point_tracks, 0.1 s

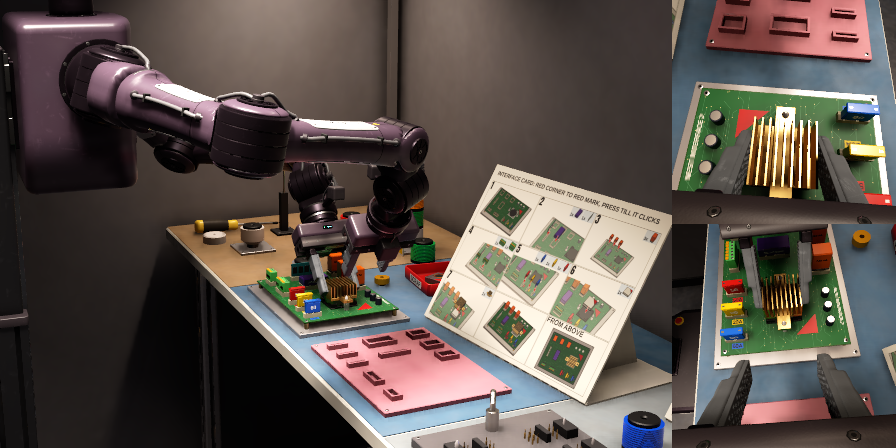R 48 69 1718, -24 60 76, 92 -10 37, 54. L 5 111 1840, 26 89 -38, -92 11 -37, 50. Base. Camera 643, 0 -97 -26
0: (383.8, 221.3, 1.626)
1: (343.7, 267.1, 1.705)
2: (384.0, 261.9, 1.732)
10: (321.0, 225.3, 1.886)
11: (319.7, 287.7, 1.827)
12: (355.5, 282.7, 1.853)
base: (0.000, 0.000, 0.000)

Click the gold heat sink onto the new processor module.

0: (383.8, 221.7, 1.626)
1: (343.6, 267.4, 1.704)
2: (384.0, 262.2, 1.731)
10: (320.8, 225.3, 1.885)
11: (315.2, 288.3, 1.824)
12: (359.3, 282.1, 1.856)
